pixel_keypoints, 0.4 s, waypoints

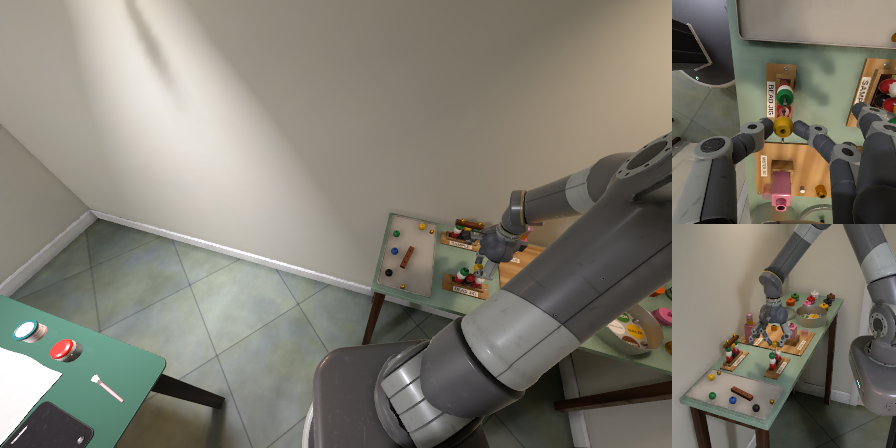R 463 135 866, 0 63 78, 29 -74 60, 23, tips 0 -25 176, 30 95 176, 0 21 178, -30 95 176. Base. Camera 894, 0 -63 -78

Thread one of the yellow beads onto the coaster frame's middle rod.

R656534517640570521640560510t500509497i500500500m500485495r500500500 B500500500
